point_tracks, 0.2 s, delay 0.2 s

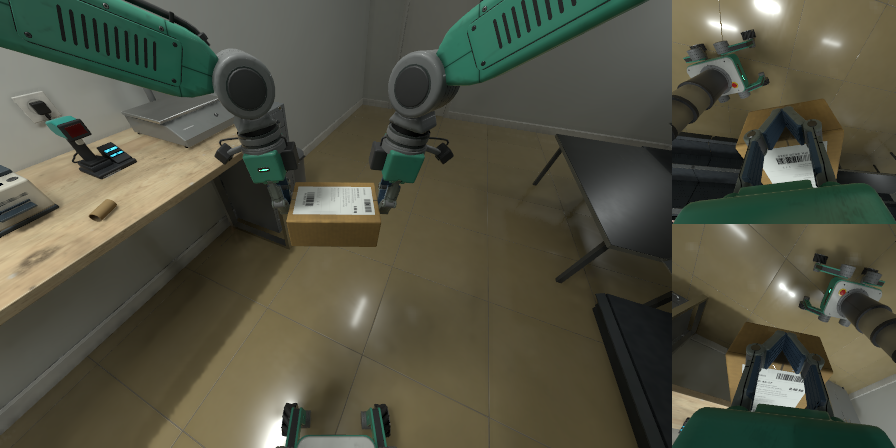R 92 -33 456, -12 70 70, 0 71 -70, 0. L -98 -33 456, 12 70 70, 0 -71 71, 0. Base. Head 0 45. Camera 458, 1 -70 -71
0: (400.6, 150.5, 0.371)
1: (380.7, 203.1, 0.463)
2: (382.2, 209.7, 0.449)
10: (265.2, 150.7, 0.372)
11: (286.1, 203.3, 0.463)
12: (284.6, 209.9, 0.449)
base: (0.000, 0.000, 0.000)
head: (-0.001, 0.786)

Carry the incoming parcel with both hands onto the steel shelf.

0: (403.0, 150.2, 0.367)
1: (380.8, 202.9, 0.459)
2: (382.2, 209.7, 0.445)
10: (271.9, 149.5, 0.366)
11: (292.6, 202.5, 0.458)
12: (291.3, 209.3, 0.444)
base: (-0.079, -0.035, -0.190)
